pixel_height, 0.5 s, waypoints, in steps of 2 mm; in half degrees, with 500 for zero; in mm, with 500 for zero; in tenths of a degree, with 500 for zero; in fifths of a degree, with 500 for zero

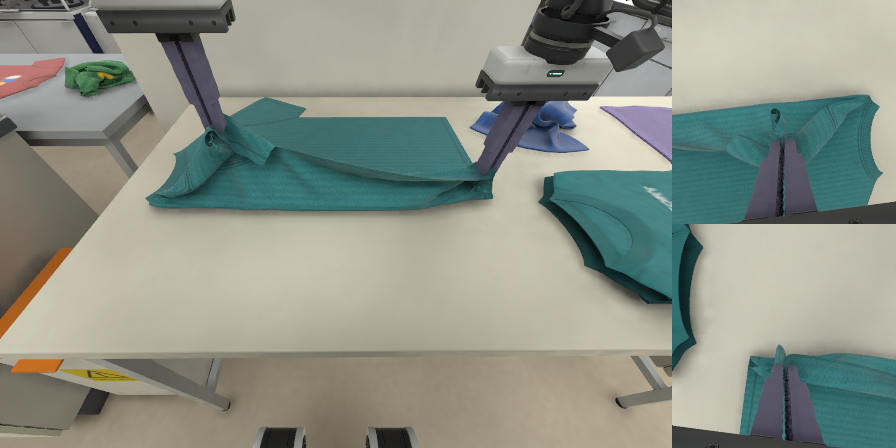R 254 263 364, 0 100 5, -100 0 -2, 4. L -184 193 376, 0 100 8, -100 0 -2, 4. Base. Head 0 49. Camera 1180, 0 75 66, 100 0 0

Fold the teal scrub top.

R480164452488500499497 L224124482490500500497 B500500500
